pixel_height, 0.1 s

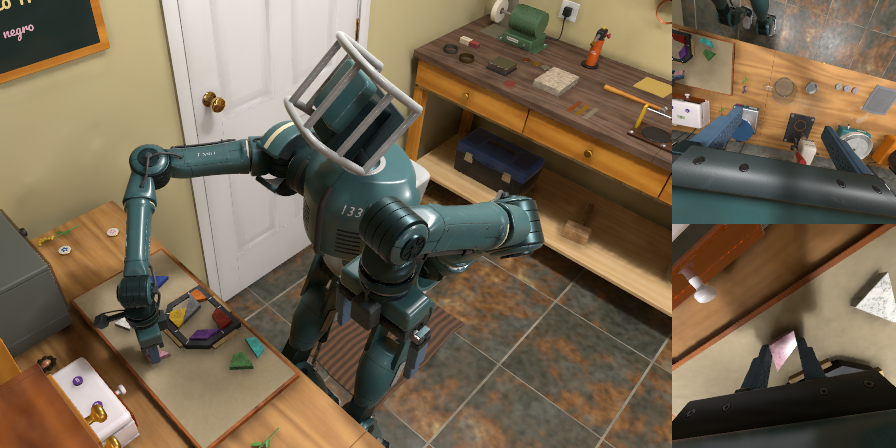R -376 1123 764, -1 100 0, -46 -1 89, 35. L 82 645 463, 0 100 0, 72 0 -70, 110. Base. Camera 1161, 3 68 73, 100 -4 0

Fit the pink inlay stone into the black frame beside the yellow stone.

R151347049500500500496 L376340516 B500500500
